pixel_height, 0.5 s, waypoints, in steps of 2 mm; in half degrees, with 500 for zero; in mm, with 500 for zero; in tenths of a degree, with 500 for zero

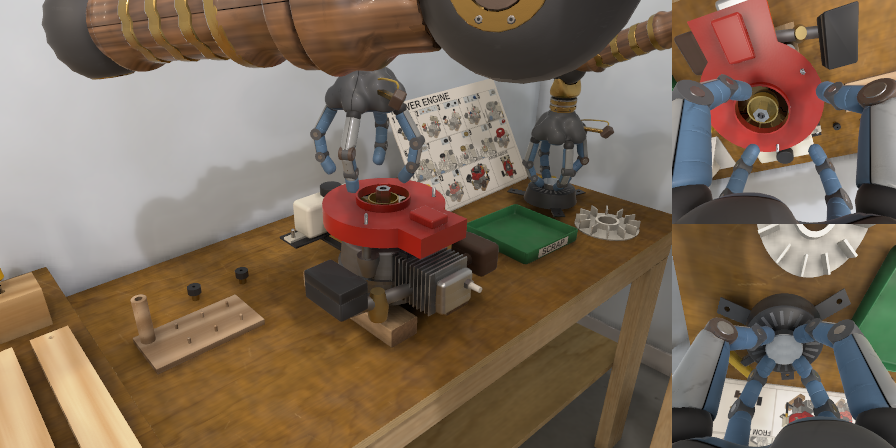R 524 561 1320, 0 100 -1, -100 0 -8, 41, tips 0 -30 177, 31 0 178, 0 31 178, -30 0 178. L 38 354 915, -1 100 -1, -37 -1 -93, 113, tips 0 67 179, 67 0 179, 0 -66 179, -67 0 179. Base. Camera 1373, -2 45 89, 100 4 0

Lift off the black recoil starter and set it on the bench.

R550186396501500500485t500522487i466500479m501466479r534500478 L383162509501500499500t500499500 B500500500
